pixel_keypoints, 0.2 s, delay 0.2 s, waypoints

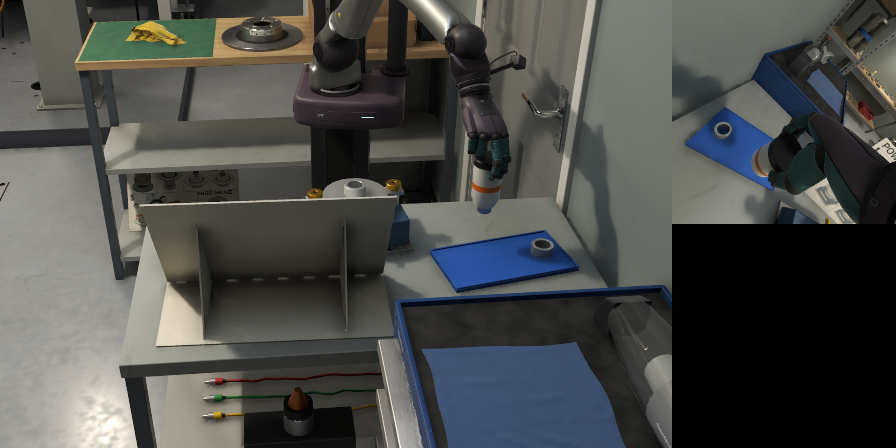R 295 -113 1612, 1 85 53, 28 51 -81, 48, tips 15 15 124, 24 78 125, 6 78 125, -10 43 56, -22 42 51. Base. Camera 958, 0 -85 -53

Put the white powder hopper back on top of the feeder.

R598292497590370494600389501t503536490i498481496m500482495r500501500l500500500 B500500500
